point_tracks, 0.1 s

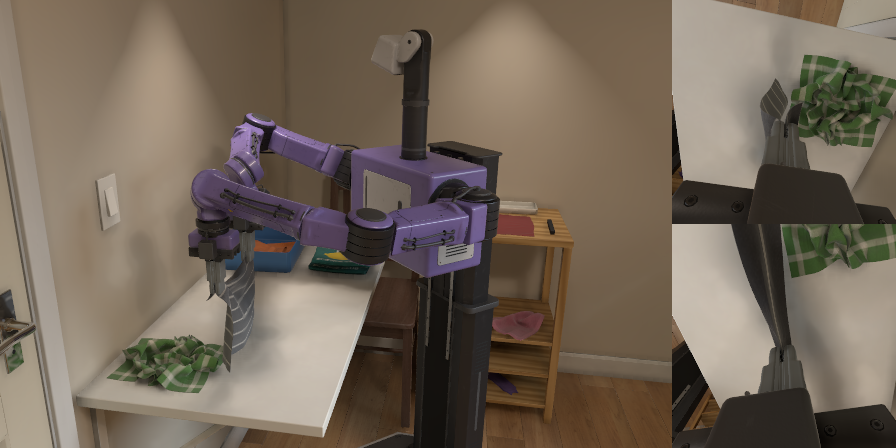R -213 75 1480, 0 95 31, -98 -6 19, 2. L -252 133 1300, 0 95 31, -98 -6 19, 2. Base. Camera 1526, 0 -95 -31
0: (244.5, 206.4, 1.443)
1: (251.1, 254.5, 1.478)
2: (242.3, 253.8, 1.482)
10: (212.7, 231.9, 1.264)
11: (211.3, 285.2, 1.302)
12: (221.2, 286.0, 1.298)
base: (0.000, 0.000, 0.000)

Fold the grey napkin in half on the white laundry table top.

0: (244.5, 206.3, 1.443)
1: (251.3, 254.5, 1.477)
2: (242.2, 253.8, 1.482)
10: (212.7, 231.9, 1.264)
11: (211.1, 285.1, 1.302)
12: (221.4, 286.0, 1.298)
